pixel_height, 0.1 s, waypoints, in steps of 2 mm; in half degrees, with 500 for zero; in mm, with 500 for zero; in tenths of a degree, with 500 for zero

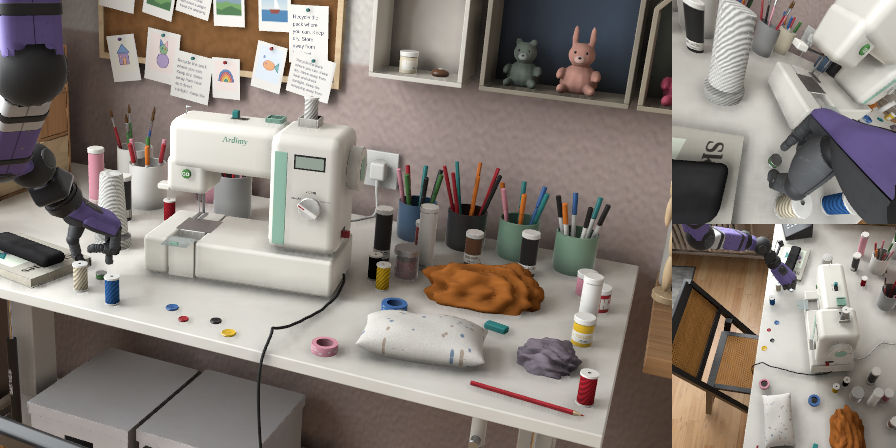R -397 617 1499, -7 99 12, 86 0 52, 15, tips 15 24 122, 15 71 123, 6 37 87, -9 31 78, -18 32 71. Base. Camera 1455, 2 33 94, 100 -6 0

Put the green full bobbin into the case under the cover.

R099263414500501501499t500500500i500500500m500499499r500500499l500500499 B500500500
